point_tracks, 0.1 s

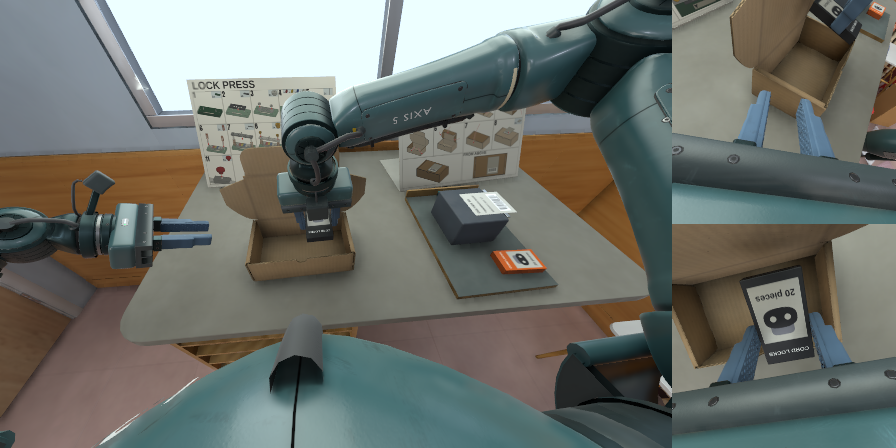R -35 -6 439, -2 49 87, 99 -11 8, 51. L -253 17 425, 78 1 62, 49 62 -61, 29. Base. Head -7 46. Camera 435, 0 -70 -72
0: (313.3, 179.5, 0.334)
1: (299.1, 221.8, 0.436)
2: (335.3, 217.7, 0.442)
10: (113.3, 233.2, 0.350)
11: (203.4, 240.4, 0.410)
12: (200.3, 223.7, 0.440)
base: (0.000, 0.000, 0.000)
head: (-0.121, 0.801)

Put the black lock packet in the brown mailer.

0: (277.2, 189.7, 0.344)
1: (271.9, 228.0, 0.446)
2: (306.7, 224.5, 0.452)
10: (113.3, 233.2, 0.350)
11: (203.4, 240.4, 0.410)
12: (200.2, 223.7, 0.440)
